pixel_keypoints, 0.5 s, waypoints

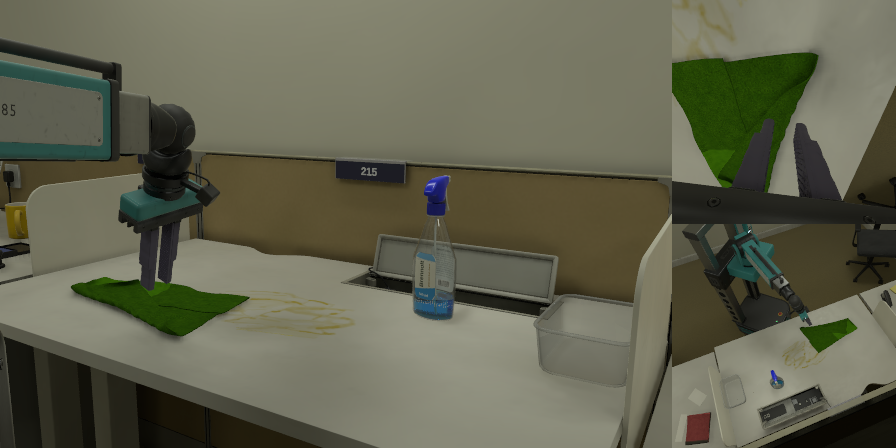R -301 90 1056, -21 86 47, -60 27 -75, 24. Camera 372, 0 -98 -18

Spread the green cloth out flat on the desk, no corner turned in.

R327398663315478641301483639
